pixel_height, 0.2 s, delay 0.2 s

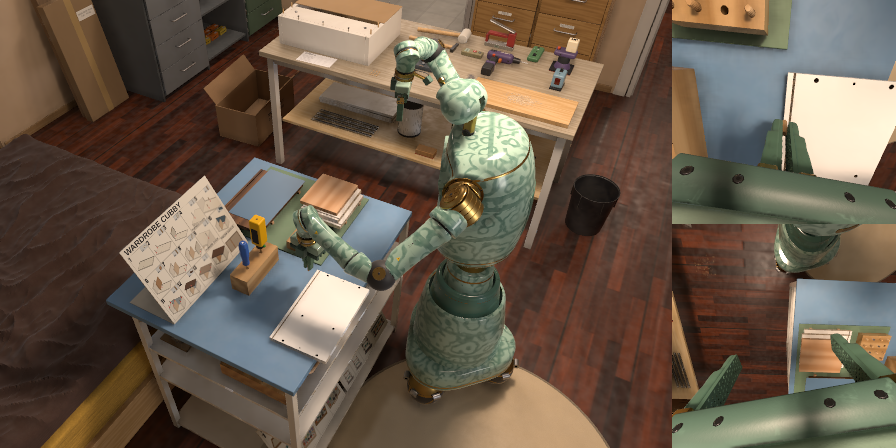R 233 1150 1802, 0 100 0, -22 0 -98, 110. L -93 1466 1342, -1 100 0, 82 1 -58, 6. Base. Camera 1562, 0 69 72, 100 0 0

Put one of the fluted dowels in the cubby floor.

R401107413500500500500 L310296084499495500494 B500500500
